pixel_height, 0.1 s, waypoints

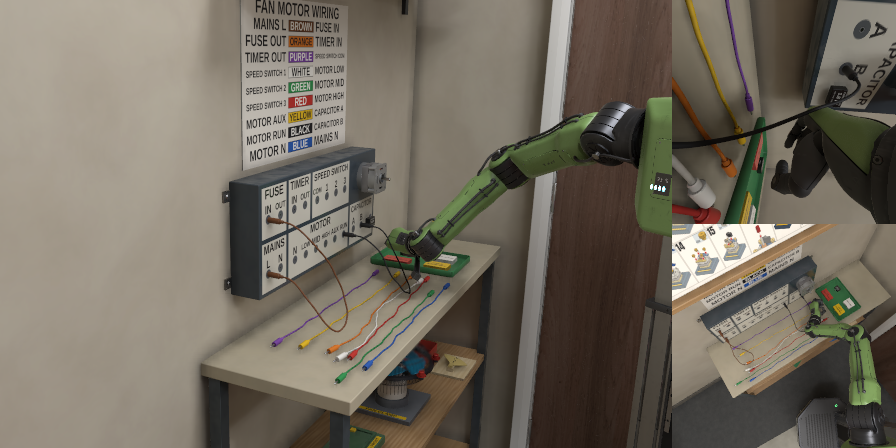R 213 575 1894, 34 47 82, -84 -24 48, 11, tips 18 28 107, 18 66 108, 6 43 74, -10 41 66. Base. Camera 647, 1 25 97, 100 -2 0

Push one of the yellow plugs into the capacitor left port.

R397261040489489480499t500500500i500500500m500501500r500500500 B500500500
